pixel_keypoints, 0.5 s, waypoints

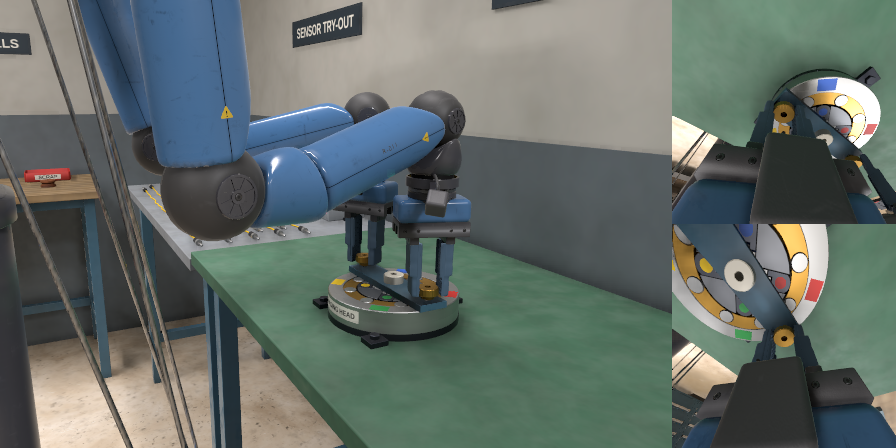R 126 84 763, 0 97 23, 100 -2 8, 29. L 47 50 913, -1 97 23, 84 13 -53, 29. Base. Camera 1188, 0 -97 -23

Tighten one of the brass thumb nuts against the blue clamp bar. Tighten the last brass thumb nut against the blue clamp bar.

R594462501586586515595592487 L529436502527546505529541498 B500500500
